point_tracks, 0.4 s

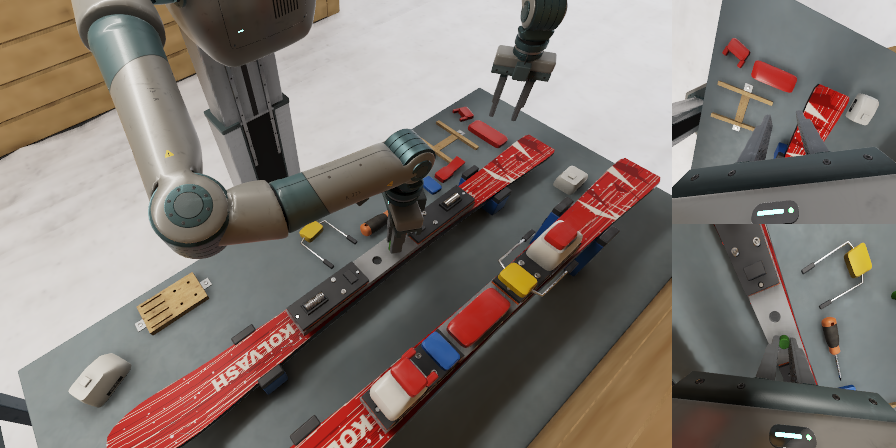R 127 41 819, 5 58 81, -17 -80 58, 18. L 445 -295 995, 4 58 81, 93 27 -24, 45. Base. Camera 801, -4 -58 -81
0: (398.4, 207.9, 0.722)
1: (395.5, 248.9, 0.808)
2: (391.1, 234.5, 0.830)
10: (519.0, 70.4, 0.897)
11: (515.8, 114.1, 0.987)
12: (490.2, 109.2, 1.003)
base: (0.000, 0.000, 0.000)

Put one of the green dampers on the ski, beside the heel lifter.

0: (398.1, 210.4, 0.728)
1: (394.3, 247.4, 0.820)
2: (392.0, 239.8, 0.831)
10: (518.9, 70.4, 0.898)
11: (515.8, 114.1, 0.987)
12: (490.2, 109.2, 1.003)
